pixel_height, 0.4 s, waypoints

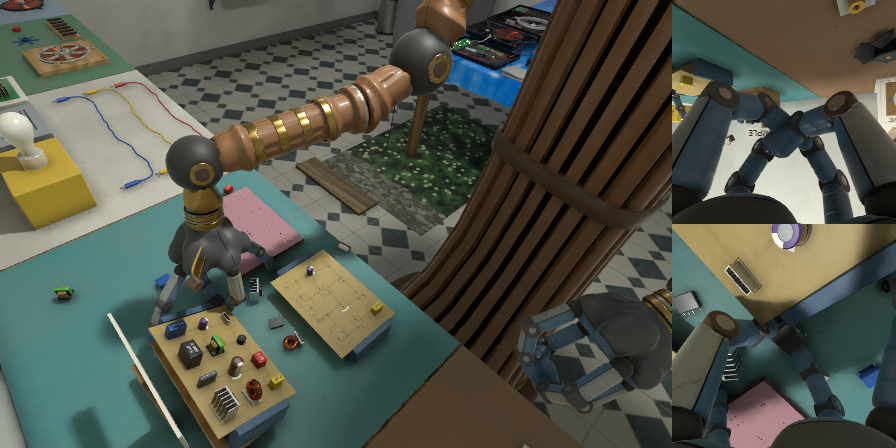R -181 629 419, 1 99 -17, -75 12 65, 26, tips 0 -22 178, 129 0 170, 0 24 178, -129 0 170. L 294 518 230, -75 64 -17, 60 54 -59, 0, tips 0 -4 135, 8 6 152, -2 -5 153, -6 8 152. Base. Camera 652, 4 70 71, 100 -6 0

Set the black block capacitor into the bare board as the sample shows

R218288039500501500485t500507497i487500507m500489495r511500506 L523379133500500500500t500512527i500493376m503496374r495491372 B500500500
